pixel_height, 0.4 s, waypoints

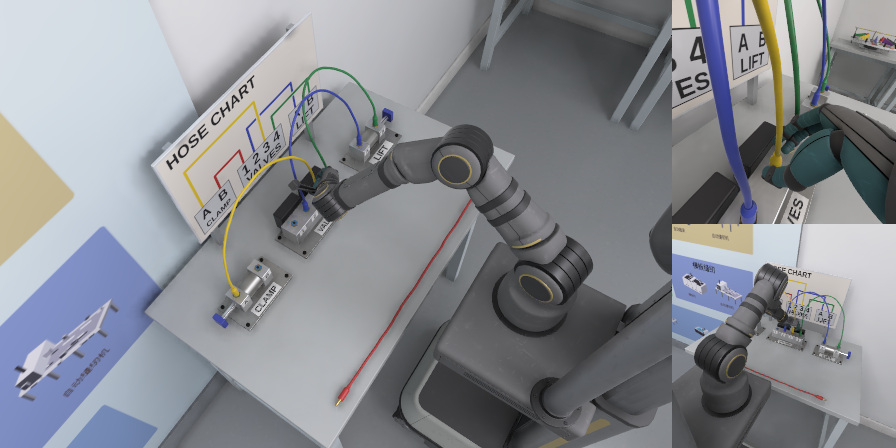R -119 1051 727, -49 83 27, 49 1 87, 25, tips 12 21 104, 20 58 105, 5 58 105. Base. Camera 1152, -6 86 50, 100 7 0

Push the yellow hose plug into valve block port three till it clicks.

R315184102498500495501t500500500i500501500m500501500 B501501500
